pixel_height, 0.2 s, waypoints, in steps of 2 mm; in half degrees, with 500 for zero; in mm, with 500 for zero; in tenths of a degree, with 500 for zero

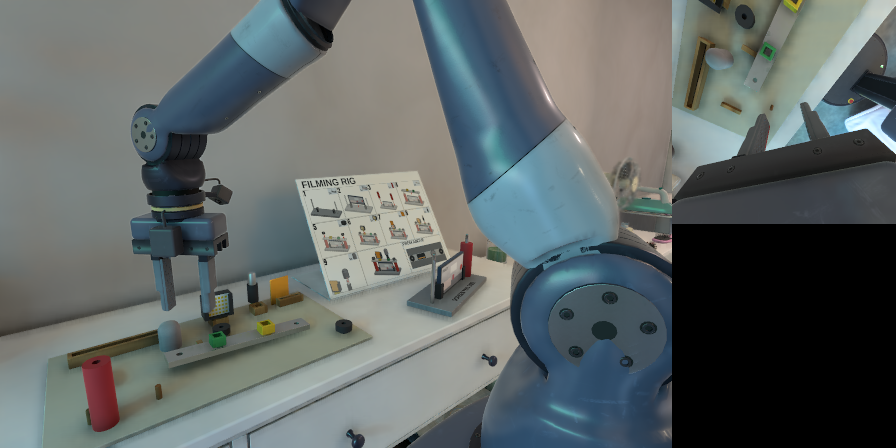R -207 209 480, 0 100 1, 99 0 -12, 48. Base. Camera 1263, 0 21 98, 100 1 0

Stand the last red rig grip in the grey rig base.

R144314525500500501500 B500500500
